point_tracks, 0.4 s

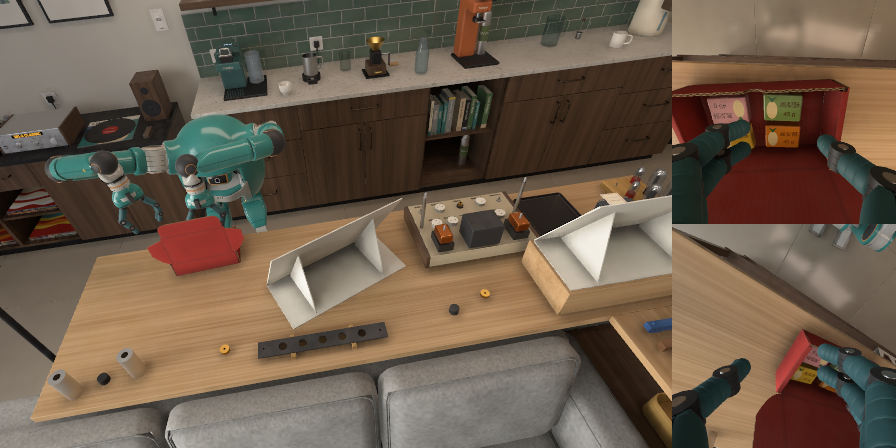R -637 -3 1291, 25 77 58, 72 -55 42, 63, tips 0 -41 146, 12 40 147, -12 40 147. L -431 12 1311, 10 81 58, 99 -15 4, 63, tips 0 41 145, 12 -40 147, -12 -39 146. Base. Camera 1854, -7 -73 -68
0: (125.3, 192.8, 1.221)
1: (134.0, 229.0, 1.273)
2: (157.0, 215.3, 1.308)
3: (0.000, -0.041, 0.146)
4: (0.012, 0.040, 0.147)
5: (-0.012, 0.040, 0.147)
10: (198.2, 196.6, 1.241)
11: (221.1, 224.6, 1.312)
12: (196.7, 228.2, 1.309)
13: (0.000, 0.041, 0.145)
14: (0.012, -0.040, 0.147)
15: (-0.012, -0.039, 0.146)
base: (0.000, 0.000, 0.000)

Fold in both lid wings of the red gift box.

0: (118.1, 199.2, 1.137)
1: (138.4, 234.4, 1.190)
2: (151.6, 222.5, 1.219)
3: (0.000, -0.027, 0.146)
4: (0.012, 0.026, 0.147)
5: (-0.012, 0.027, 0.146)
10: (221.0, 176.7, 1.198)
11: (231.5, 211.7, 1.255)
12: (216.5, 208.6, 1.265)
13: (0.000, 0.026, 0.146)
14: (0.012, -0.026, 0.147)
15: (-0.012, -0.025, 0.147)
base: (0.000, 0.000, 0.001)
